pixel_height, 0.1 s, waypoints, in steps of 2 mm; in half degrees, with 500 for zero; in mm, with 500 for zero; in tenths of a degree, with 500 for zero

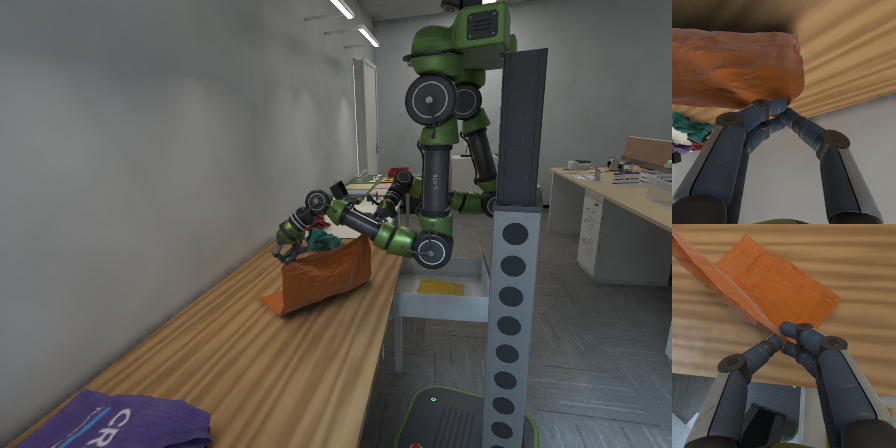R 91 419 1345, -61 79 4, 11 3 99, 0, tips 0 -5 146, 12 4 147, -12 1 146. L -193 419 1122, -32 85 41, -83 -5 -56, 0, tips 0 3 145, 12 -5 146, -12 -4 146. Base. Camera 1411, -2 27 96, 100 6 0

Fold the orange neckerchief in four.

R373244477501498495500t500524485i500480489m500482490 L290272477495500496500t500478486i500516492m500517491 B500501501
